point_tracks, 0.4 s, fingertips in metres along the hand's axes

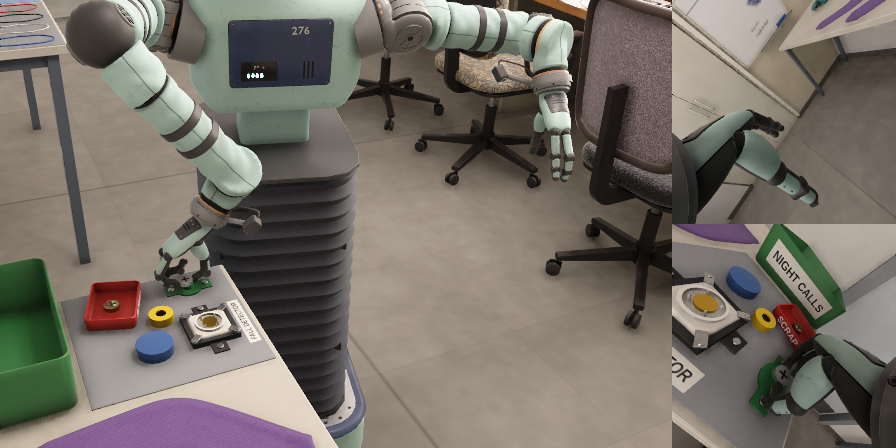R -246 98 1219, -3 86 51, -89 20 -40, 13, tips 14 21 91, 14 55 92, 5 37 62. L 353 -105 1264, -4 86 51, -21 -50 84, 81, tips 13 10 103, 18 -89 104, 3 -89 105. Base. Camera 718, 4 -86 -51
0: (178.0, 219.5, 1.158)
1: (193.1, 280.9, 1.225)
2: (173.6, 285.6, 1.212)
3 thumb: (0.014, 0.021, 0.091)
4 index: (0.014, 0.055, 0.092)
5 middle: (0.005, 0.037, 0.062)
10: (558.4, 93.3, 1.203)
11: (532.2, 148.3, 1.306)
12: (558.5, 174.4, 1.222)
13 thumb: (0.013, 0.010, 0.103)
14 index: (0.018, -0.089, 0.104)
15 middle: (0.003, -0.089, 0.105)
base: (0.000, 0.000, 0.000)

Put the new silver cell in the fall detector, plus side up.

0: (178.0, 218.0, 1.156)
1: (189.4, 280.4, 1.221)
2: (177.4, 283.3, 1.213)
3 thumb: (0.015, 0.029, 0.088)
4 index: (0.017, 0.048, 0.087)
5 middle: (0.005, 0.037, 0.059)
10: (558.5, 93.4, 1.203)
11: (532.2, 148.4, 1.306)
12: (558.5, 174.4, 1.222)
